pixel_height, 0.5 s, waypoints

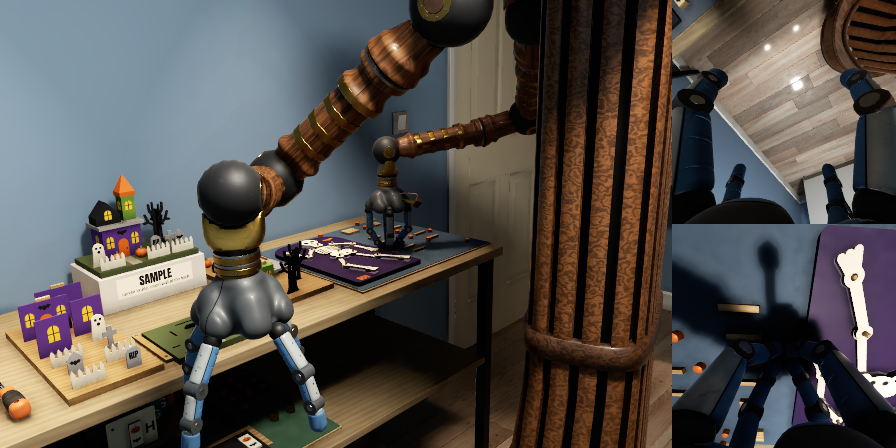R 135 532 1727, 0 100 0, -100 0 0, 13, tips 0 -17 180, 16 0 179, 0 16 179, -16 0 179. L -135 432 729, 0 100 0, 53 0 85, 195, tips 0 110 179, 110 0 179, 0 -110 179, -110 0 179. Base. Camera 559, -1 26 97, 100 4 0

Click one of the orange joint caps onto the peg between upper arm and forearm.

R387244026500500501487t500508495i489500493m500490494r511500493 L249396127 B500500500
